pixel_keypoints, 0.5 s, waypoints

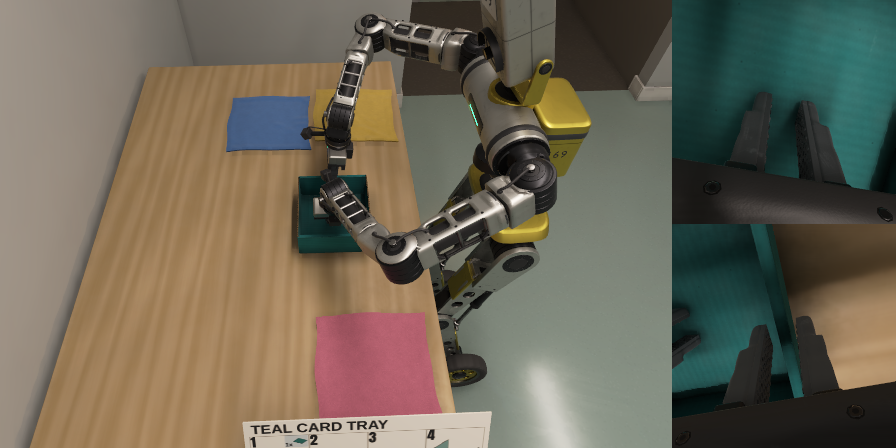R -9 -144 1431, -10 61 79, -4 -79 61, 20. L -6 -14 1418, -2 30 95, 100 -4 3, 20. Base. Camera 1128, 0 -61 -79

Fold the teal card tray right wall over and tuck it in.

R495375495495429496495414496 L498475508504496507490497507 B500500500
